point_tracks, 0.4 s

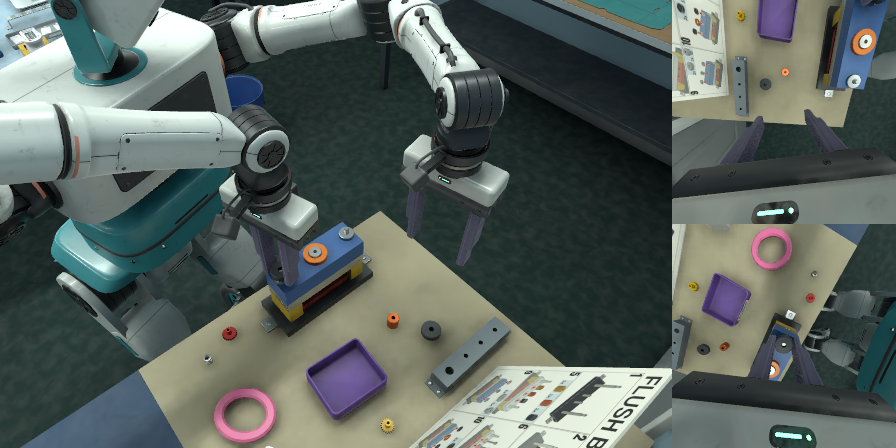R -85 70 747, 2 64 77, -83 -42 37, 31. L 156 27 742, 3 64 76, -78 -46 42, 76. Base. Camera 745, -2 -64 -77
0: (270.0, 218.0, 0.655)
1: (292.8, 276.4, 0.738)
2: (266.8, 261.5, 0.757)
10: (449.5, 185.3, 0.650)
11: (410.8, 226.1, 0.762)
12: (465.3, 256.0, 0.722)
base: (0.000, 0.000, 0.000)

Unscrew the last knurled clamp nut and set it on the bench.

0: (270.0, 218.3, 0.655)
1: (292.6, 271.9, 0.743)
2: (266.8, 266.2, 0.751)
10: (449.4, 185.4, 0.651)
11: (410.7, 226.1, 0.762)
12: (465.3, 256.1, 0.723)
